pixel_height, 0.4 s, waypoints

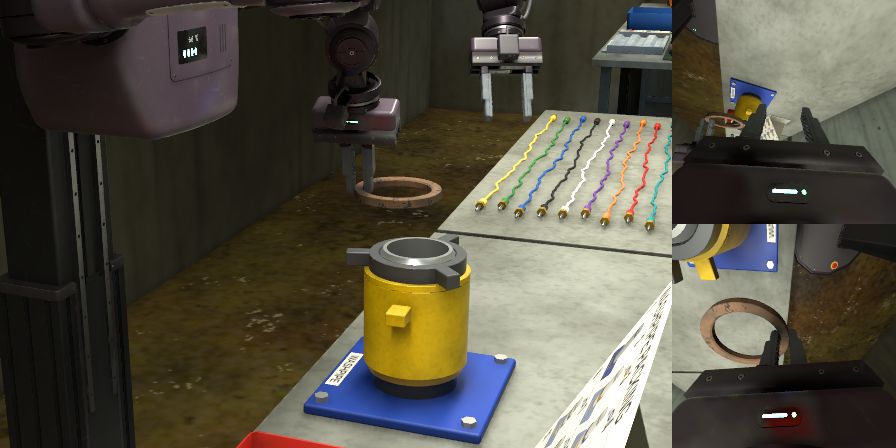R 32 355 1322, 6 96 26, -98 0 21, 13. L 269 298 1539, -1 82 -57, 100 0 -1, 50. Camera 583, 0 30 95, 100 0 0

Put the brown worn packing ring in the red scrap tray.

R341203226500517501487 L507111286
